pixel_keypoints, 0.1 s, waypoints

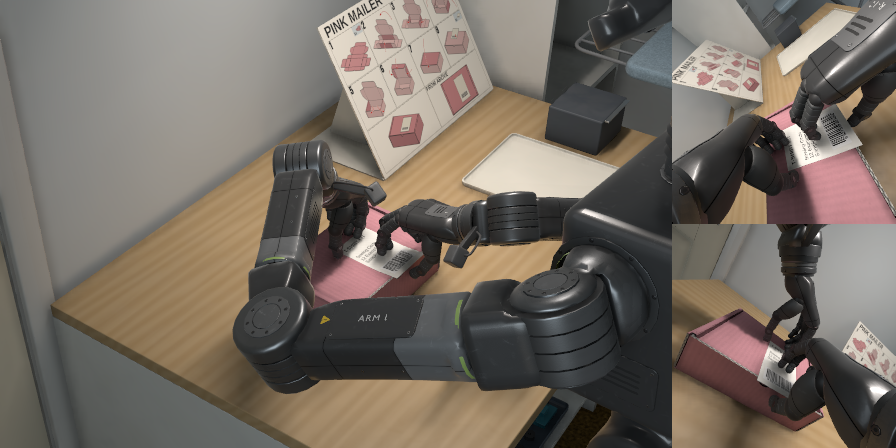R 100 53 1560, -30 61 73, -73 -64 24, 44, tips 15 18 124, 24 76 125, 6 76 125, -10 40 66, -21 39 60. L 16 25 1582, 0 80 60, -45 54 -71, 41, tips 15 -19 125, 21 -75 125, 4 -75 125, -12 -76 121, -27 -78 109. Base. Camera 1044, 0 -81 -59

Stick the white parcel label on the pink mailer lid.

R591470497577563498546523498t500500500i500500500m500500500r500500500l500500498 L509437503500549502518514504t498502500i500499500m500501500r500500500l500499500 B500500500
